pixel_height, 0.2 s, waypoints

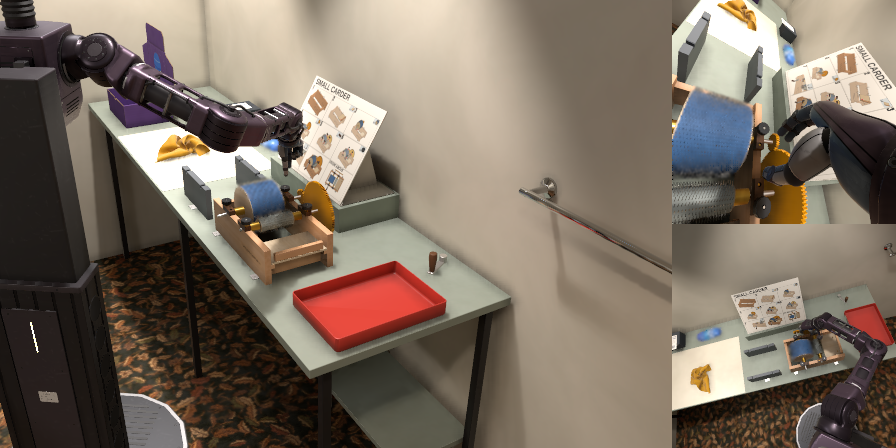R -127 739 1731, 0 100 0, -1 0 100, 42, tips 12 12 105, 20 66 105, 5 67 105, -8 34 55, -18 33 50. Base. Camera 963, 1 47 88, 100 -1 0

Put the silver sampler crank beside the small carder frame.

R286167223500500500499t500500500i500500500m500500500r500500500l500500500 B492484500
